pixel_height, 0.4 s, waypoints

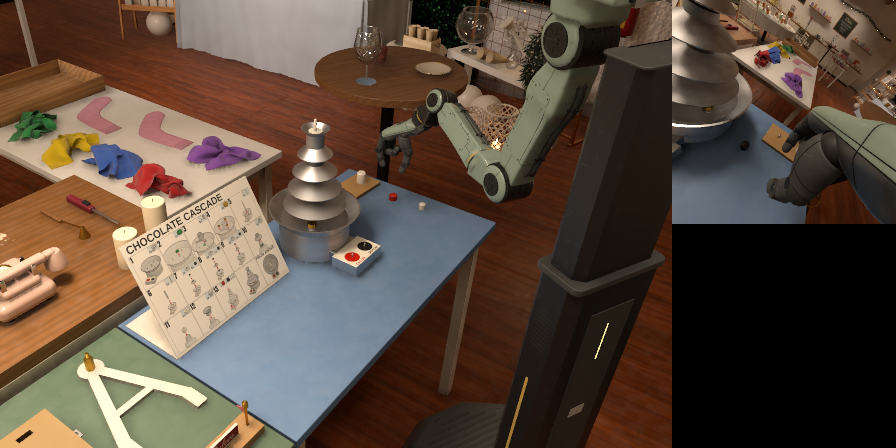R 198 917 1679, -3 100 -5, -81 0 59, 31, tips 20 21 148, 20 91 150, 8 53 90, -13 49 80. Base. Camera 1113, 2 56 83, 100 -3 0

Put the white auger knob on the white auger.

R419183100504501497501t500500500i500500500m500500500r500500500 B500500500
